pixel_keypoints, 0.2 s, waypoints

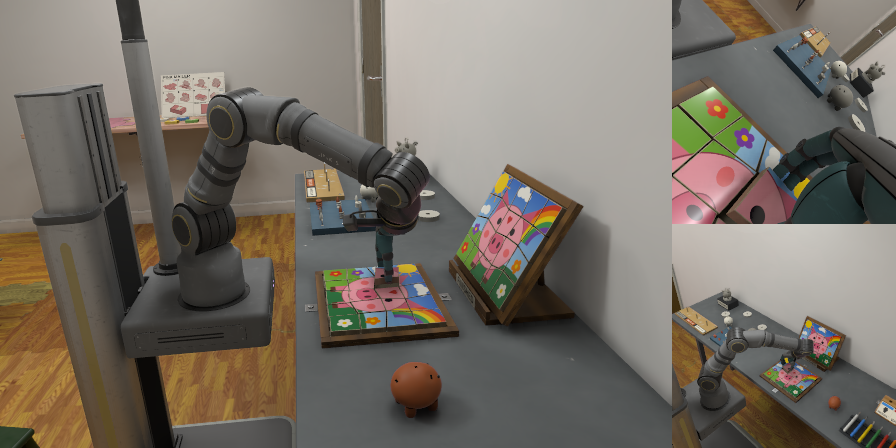R 88 81 903, 4 94 33, -1 -33 94, 40, tips 13 12 105, 20 65 105, 5 64 105. Base. Camera 420, -5 -94 -33

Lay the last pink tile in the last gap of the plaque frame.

R548474502550580510547563494t501509499i499495499m500496499 B500500500
